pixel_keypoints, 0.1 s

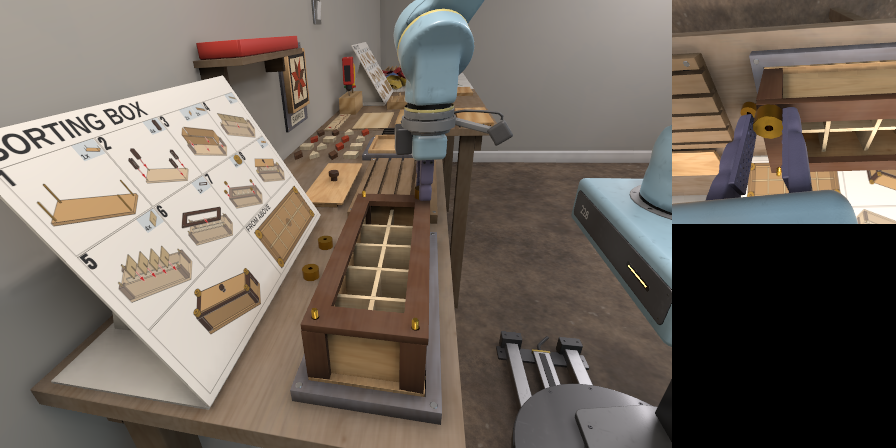R 129 -49 536, 6 89 46, -7 46 -88, 24. Base. Camera 297, -7 -89 -46

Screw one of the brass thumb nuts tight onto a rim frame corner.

R586322504586446481581453525
